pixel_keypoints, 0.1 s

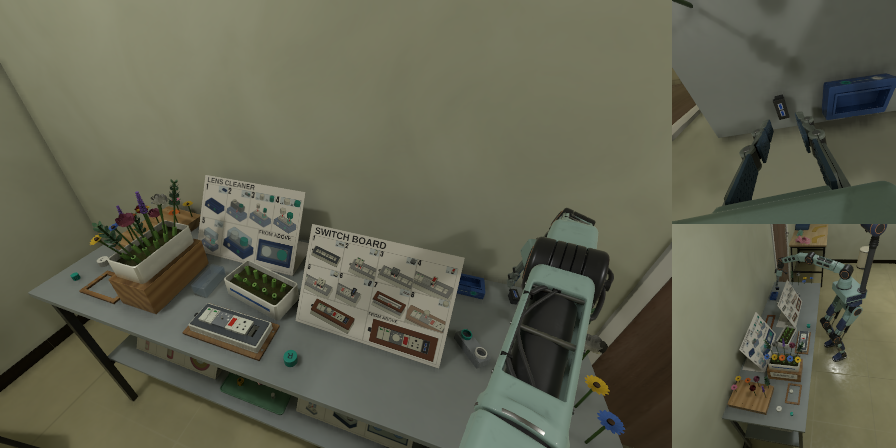R 576 181 917, 6 63 77, -98 -12 17, 42. Base. Camera 1536, 0 -82 -57

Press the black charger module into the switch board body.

R698562513691594513670589513
